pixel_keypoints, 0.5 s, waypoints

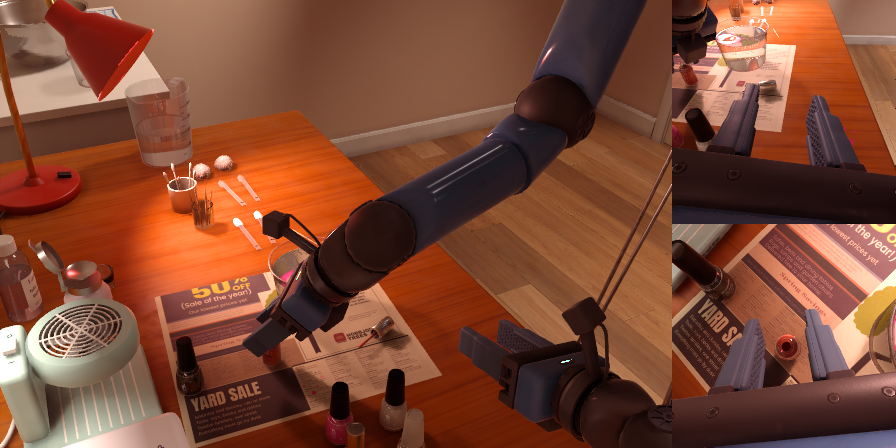R -91 136 821, -62 55 56, 26 -53 81, 38. L 169 127 720, -46 -27 85, 89 -7 46, 44. Camera 1362, 0 -84 -55

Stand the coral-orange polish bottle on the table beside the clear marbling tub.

R535484483462595464471545478 L734747500673663500628676500
